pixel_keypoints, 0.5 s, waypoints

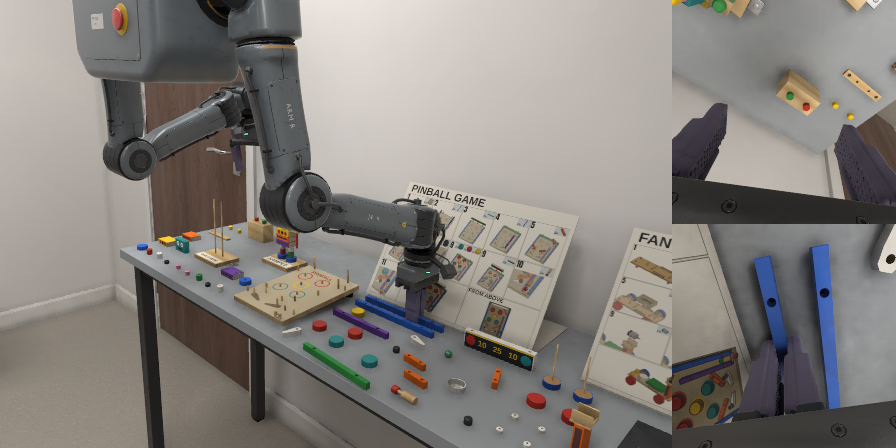R 175 201 1183, -3 96 28, -71 18 -69, 9. L -234 -166 1544, 7 88 47, -94 -9 32, 94. Base. Camera 536, 3 -96 -28

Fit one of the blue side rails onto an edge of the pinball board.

R569532490569606488562609495 L413354500
